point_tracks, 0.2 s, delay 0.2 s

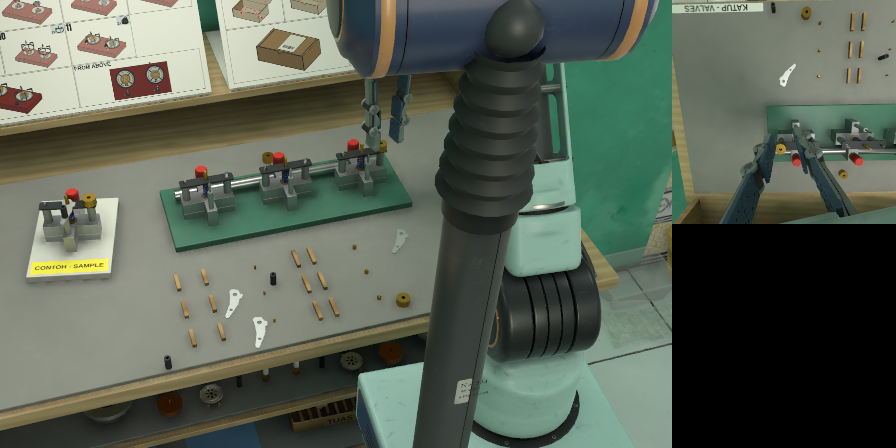R 75 -141 1428, -1 76 65, -85 34 -41, 31. Camera 979, 2 -75 -66
0: (388.2, 62.2, 1.350)
1: (397.8, 125.9, 1.439)
2: (370.4, 135.7, 1.418)

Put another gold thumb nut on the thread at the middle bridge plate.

0: (390.5, 108.0, 1.297)
1: (399.9, 169.4, 1.388)
2: (381.6, 186.9, 1.357)
